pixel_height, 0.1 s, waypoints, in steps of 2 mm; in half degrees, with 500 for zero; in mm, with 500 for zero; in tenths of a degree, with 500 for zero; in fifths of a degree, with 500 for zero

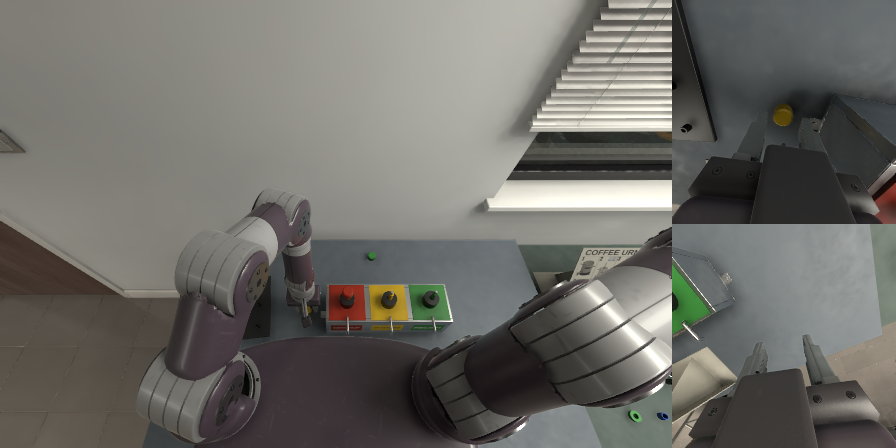R 437 751 164, 1 100 1, 96 0 -28, 52. L -96 913 315, -1 100 -1, 100 1 0, 46. Base. Head 0 55. Camera 1734, 0 82 57, 100 0 0

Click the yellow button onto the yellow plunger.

R515344492500500500500 L306308402500500500500 B500500500 E501500
